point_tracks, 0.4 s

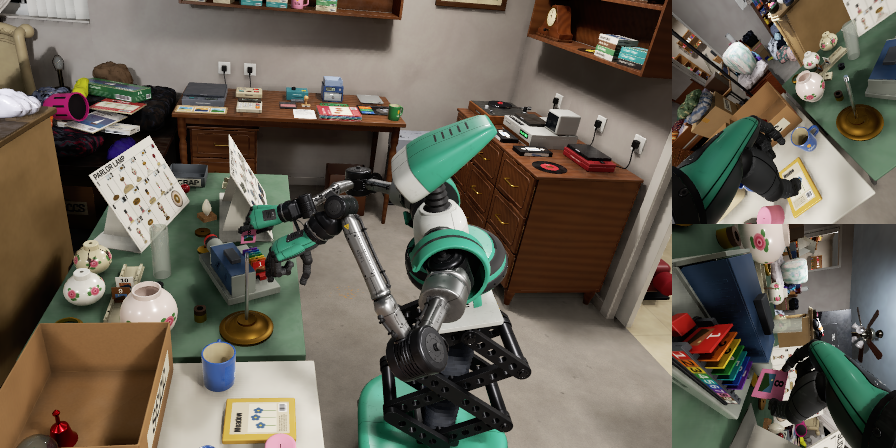R -276 23 1684, -54 33 78, -82 0 -57, 29, tips 15 16 124, 14 76 125, 6 45 63, -10 43 56, -22 42 51. L -109 121 1170, -9 88 47, 100 8 3, 37, tips 15 -11 124, 15 -83 126, 6 -43 74, -10 -40 66, -21 -39 60. Base. Camera 1701, 8 -88 -46
0: (265.1, 217.8, 1.590)
1: (255.9, 230.2, 1.698)
2: (241.7, 230.4, 1.669)
3: (0.015, 0.016, 0.124)
4: (0.014, 0.076, 0.125)
5: (0.006, 0.045, 0.063)
6: (-0.010, 0.043, 0.056)
7: (-0.022, 0.042, 0.051)
10: (288.4, 230.3, 1.114)
11: (298.7, 278.3, 1.171)
12: (273.1, 276.2, 1.169)
13: (0.015, -0.011, 0.124)
14: (0.015, -0.083, 0.126)
15: (0.006, -0.043, 0.074)
16: (-0.010, -0.040, 0.066)
17: (-0.021, -0.039, 0.060)
base: (0.000, 0.000, 0.000)

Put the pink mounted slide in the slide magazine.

0: (266.8, 223.7, 1.594)
1: (254.2, 235.6, 1.695)
2: (244.5, 235.6, 1.675)
3: (0.016, 0.029, 0.122)
4: (0.016, 0.063, 0.123)
6: (-0.010, 0.044, 0.056)
10: (288.3, 230.3, 1.114)
11: (298.7, 278.3, 1.171)
12: (273.1, 276.2, 1.169)
13: (0.014, -0.011, 0.124)
